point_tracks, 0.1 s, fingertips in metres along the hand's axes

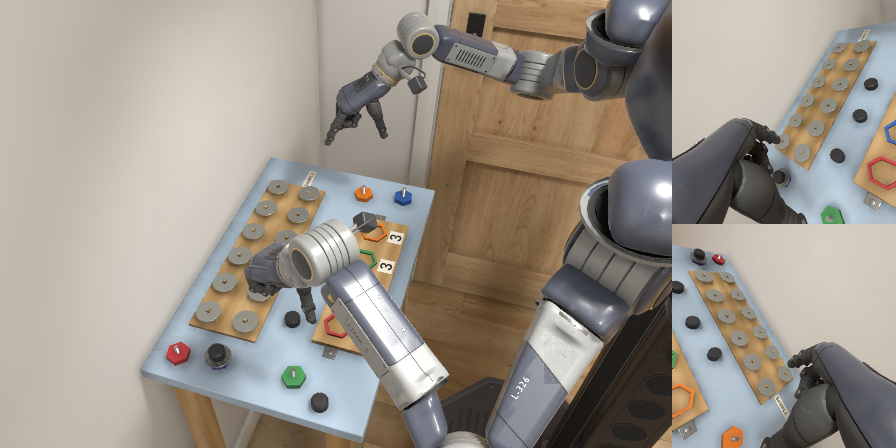R 41 -179 1207, -1 69 73, -98 15 -15, 72, tips 15 -12 123, 15 105 124, 6 44 74, -10 40 66, -21 39 60. L -79 111 934, 1 70 72, 67 53 -52, 72, tips 15 12 123, 15 -105 124, 6 -44 75, -10 -40 66, -22 -39 60. Base. Camera 935, 0 -70 -72
0: (357.2, 86.1, 1.120)
1: (376.4, 133.2, 1.214)
2: (333.0, 138.7, 1.200)
3 thumb: (0.015, -0.012, 0.123)
4 index: (0.015, 0.105, 0.124)
5 middle: (0.006, 0.044, 0.074)
6 ring: (-0.010, 0.040, 0.066)
7 little: (-0.021, 0.039, 0.060)
10: (279.9, 242.4, 0.847)
11: (304.3, 310.5, 0.910)
12: (267.8, 276.4, 0.957)
13 thumb: (0.015, 0.012, 0.123)
14 index: (0.015, -0.105, 0.124)
15 middle: (0.006, -0.044, 0.075)
16 ring: (-0.010, -0.040, 0.066)
17 little: (-0.022, -0.039, 0.060)
base: (0.000, 0.000, 0.000)

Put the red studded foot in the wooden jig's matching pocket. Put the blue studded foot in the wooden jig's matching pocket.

0: (359.0, 87.7, 1.126)
1: (379.0, 134.9, 1.218)
2: (335.8, 140.8, 1.205)
4 index: (0.016, 0.106, 0.124)
5 middle: (0.006, 0.043, 0.074)
10: (279.8, 242.4, 0.847)
11: (304.1, 310.4, 0.910)
12: (267.8, 276.4, 0.957)
14 index: (0.016, -0.106, 0.124)
